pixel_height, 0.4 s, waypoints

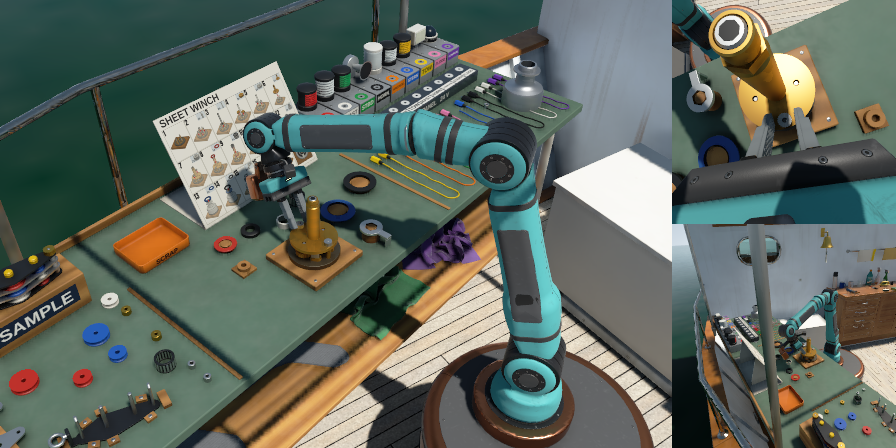R -91 1077 1304, 34 85 -40, -77 0 -64, 28. Base. Camera 1168, 0 64 77, 100 0 0

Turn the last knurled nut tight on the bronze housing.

R298220092499410499500 B500500500
